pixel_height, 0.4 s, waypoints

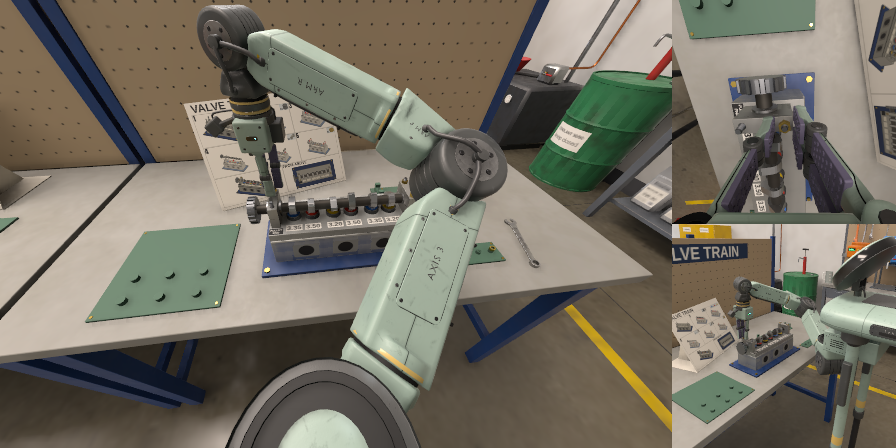R -142 282 406, 0 100 0, -5 0 100, 21. Base. Head -7 45. Camera 459, 0 70 71, 100 0 0

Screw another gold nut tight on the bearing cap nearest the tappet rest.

R270184177500387500500 B500500500 E500500
